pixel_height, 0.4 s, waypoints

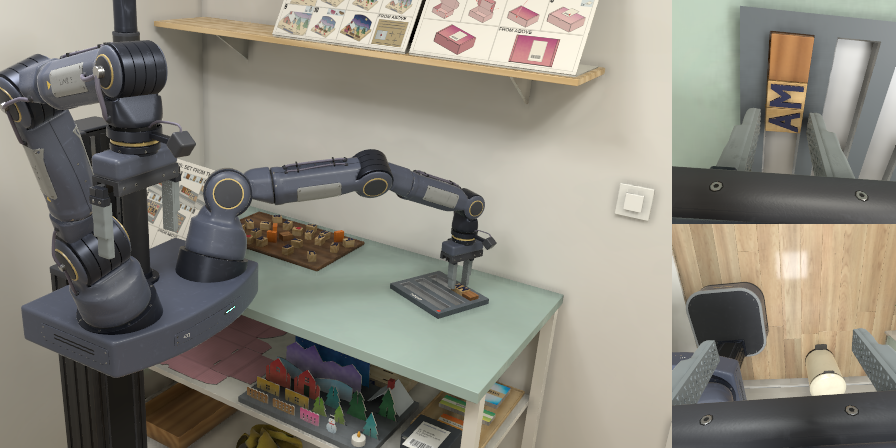R -248 391 943, 0 100 0, -51 0 -86, 110. L 369 854 1821, 0 100 0, -83 0 -55, 38. Base. Camera 892, 2 36 93, 100 -5 0

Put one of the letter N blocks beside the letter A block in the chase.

R139234501 L453267074500497500500 B500500500
